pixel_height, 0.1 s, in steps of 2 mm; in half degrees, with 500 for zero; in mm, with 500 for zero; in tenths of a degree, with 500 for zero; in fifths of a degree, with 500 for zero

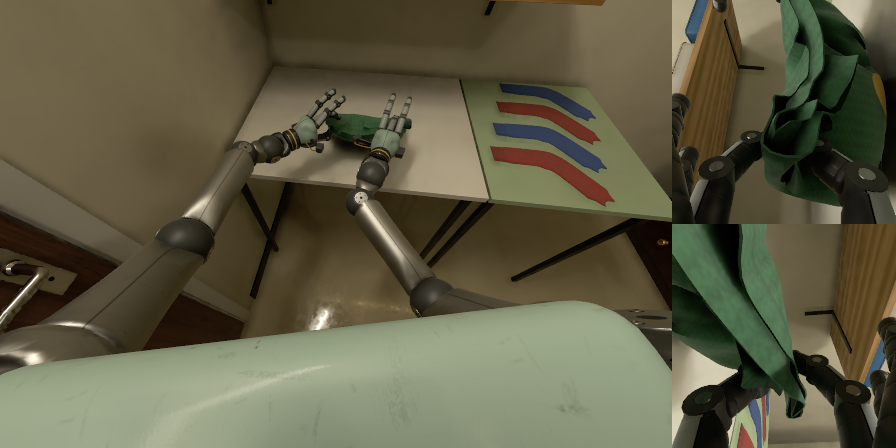R 181 460 636, 38 1 92, 0 -100 1, 0, tips 0 -11 145, 23 78 145, 0 8 148, -23 78 145. L 0 464 660, 82 1 58, -1 100 -1, 1, tips 0 12 145, 23 -78 145, 0 -7 148, -23 -78 145. Base. Head -6 59. Camera 1363, 0 86 51, 100 0 0

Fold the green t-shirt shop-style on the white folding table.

R393122452500500500499t500534478i500500500m500451459r500500500 L334118450500500500499t500466478i500500500m500548459r500499500 B494498501
